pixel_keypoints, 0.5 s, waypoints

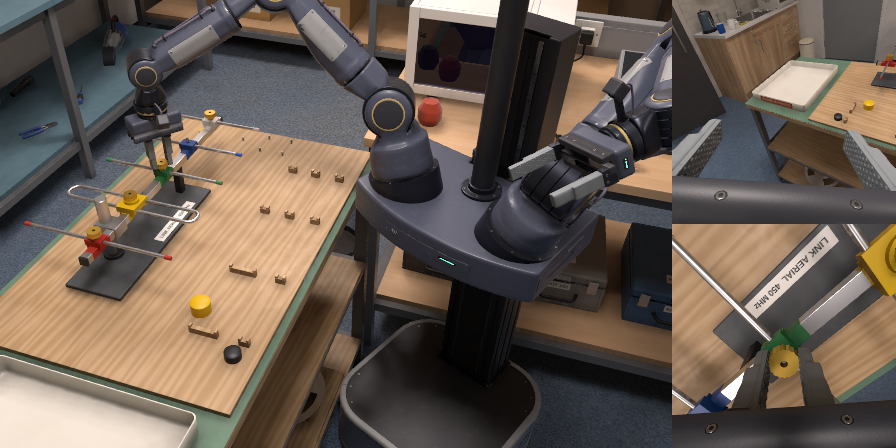R -393 -142 1500, -1 78 62, -83 34 -44, 25. L 291 -59 965, -90 43 -6, -24 -37 90, 110. Base. Camera 972, 1 -78 -62

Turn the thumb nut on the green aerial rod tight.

R317334501332408490320402512 L771386500 B500500500
